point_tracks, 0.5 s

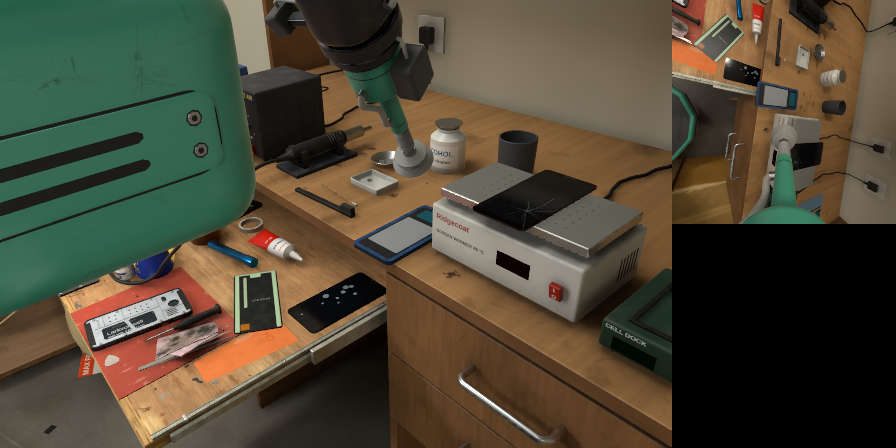R 85 -70 594, 34 46 82, 46 -84 28, 40. Camera 527, -7 -86 -50
0: (382.5, 86.4, 0.495)
1: (400.5, 181.8, 0.585)
2: (423.5, 137.4, 0.602)

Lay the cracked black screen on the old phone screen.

0: (510.9, 66.8, 0.534)
1: (495.0, 175.4, 0.605)
2: (536.0, 150.2, 0.618)
